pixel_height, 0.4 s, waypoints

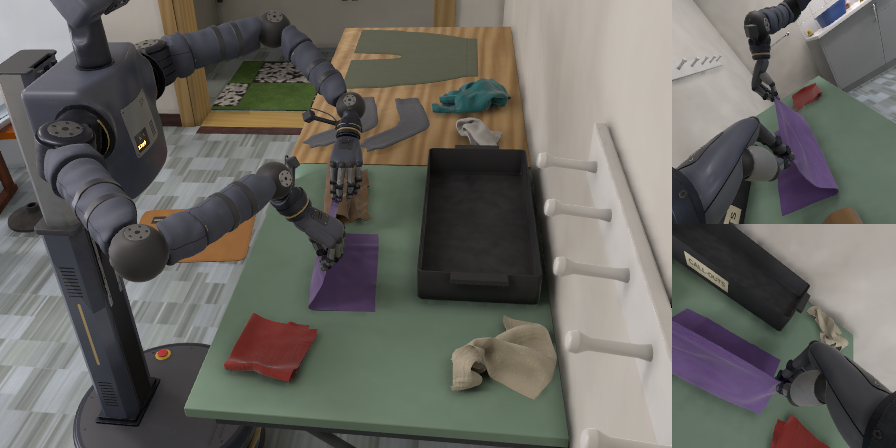R -76 886 1214, -11 99 12, 99 13 -12, 0, tips 13 44 124, 22 50 126, 2 48 124, -13 47 122, -28 49 109. L -50 892 1474, -11 95 -29, 6 30 95, 0, tips 12 -47 123, 22 -51 126, 8 -56 128, -13 -47 122, -27 -49 110. Base. Camera 1019, -3 55 83, 100 6 0

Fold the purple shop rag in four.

R344270098501499509501t507536478i496476488m503491495r500500500l500501500 L352205094491501500501t509466479i496523488m497516492r500500500l500500500 B500500500
